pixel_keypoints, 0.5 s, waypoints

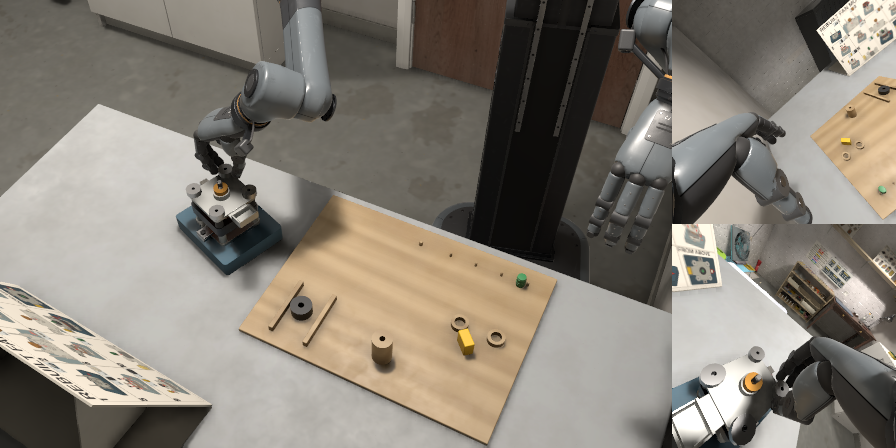R -188 -96 1283, 3 63 78, -90 -32 30, 22, tips 15 27 123, 25 65 125, 6 66 124, -13 41 58. L 356 -29 946, 3 64 77, 55 -65 52, 96, tips 17 13 122, 29 -106 123, 6 -107 125, -18 -107 121. Base. Camera 1038, -3 -64 -77

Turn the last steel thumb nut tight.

R377335499401414503374413495t501499500i500503500m500501500r500499505 L810360500798422500765510500 B500500500
